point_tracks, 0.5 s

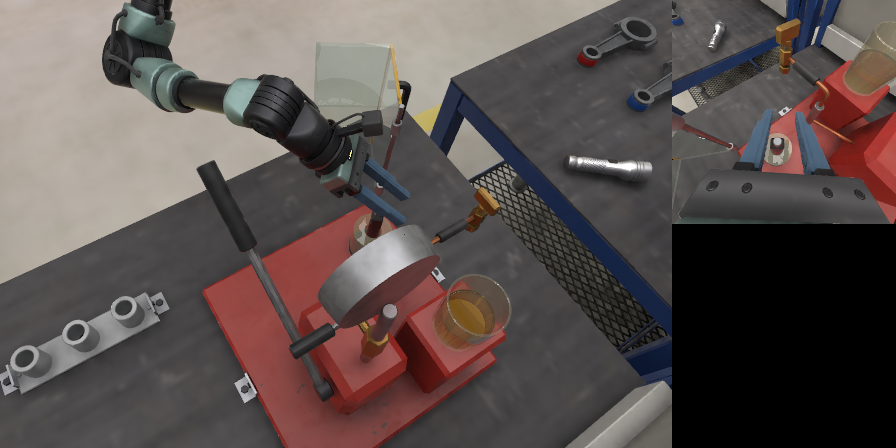R 94 -27 717, 70 47 55, -20 86 -48, 33. Camera 798, 7 -48 -88
0: (342.5, 161.5, 0.651)
1: (400.1, 190.0, 0.729)
2: (395.3, 219.7, 0.704)

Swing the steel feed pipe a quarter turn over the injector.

0: (406.1, 174.4, 0.584)
1: (458.1, 217.5, 0.656)
2: (456.4, 230.0, 0.646)
